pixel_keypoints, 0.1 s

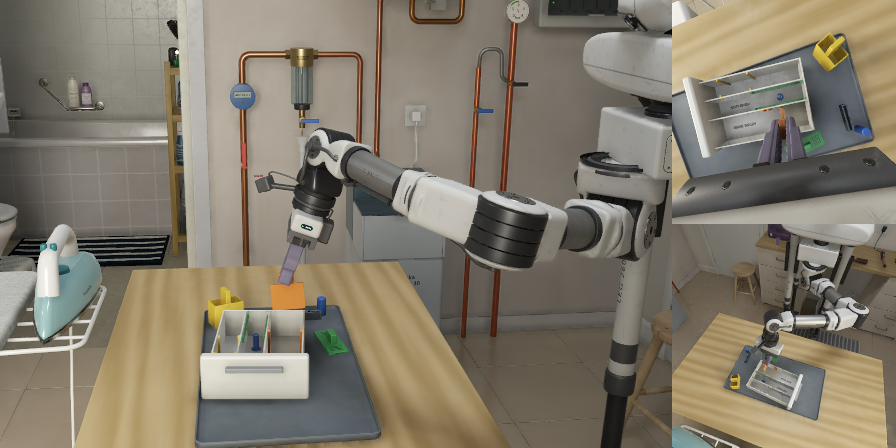R -83 86 1366, -34 90 26, -3 -29 96, 8. Camera 604, 1 -96 -28

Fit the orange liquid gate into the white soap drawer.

R470491478446596480447588476
